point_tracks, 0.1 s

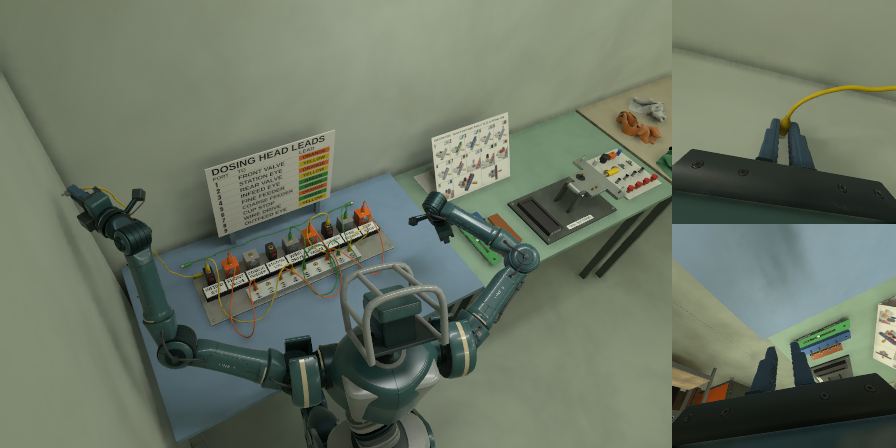R 375 44 1602, 34 52 79, -21 -77 60, 20. L -609 -71 1090, -80 -49 35, -5 64 77, 13. Base. Camera 1451, 7 -63 -77
0: (438.3, 217.6, 1.508)
1: (446.1, 240.5, 1.591)
2: (442.0, 231.4, 1.614)
10: (106.9, 217.3, 1.048)
11: (77.3, 197.3, 1.102)
12: (71.9, 187.6, 1.077)
base: (0.000, 0.000, 0.000)

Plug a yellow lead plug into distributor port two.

0: (438.3, 217.7, 1.508)
1: (446.1, 240.5, 1.591)
2: (442.1, 231.4, 1.614)
10: (115.7, 227.0, 1.031)
11: (85.7, 205.5, 1.086)
12: (80.9, 196.5, 1.062)
